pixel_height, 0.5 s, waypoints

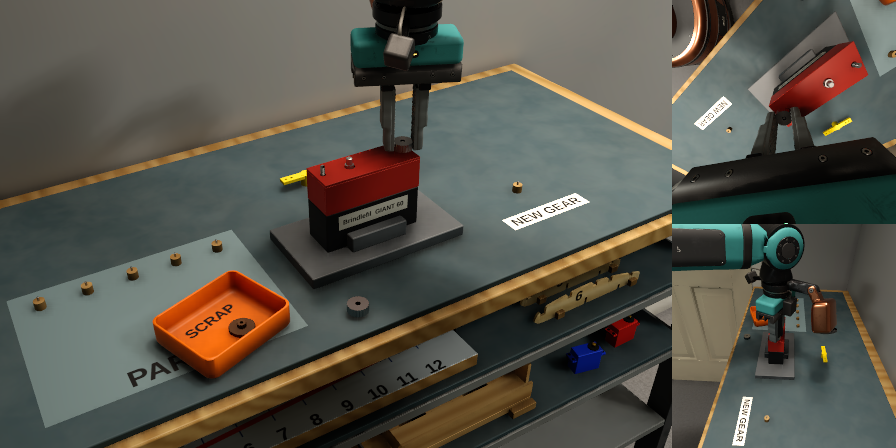R 66 390 742, 0 100 0, -100 0 -7, 20. Camera 520, -1 56 83, 100 2 0

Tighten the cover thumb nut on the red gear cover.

R401137129500574500480
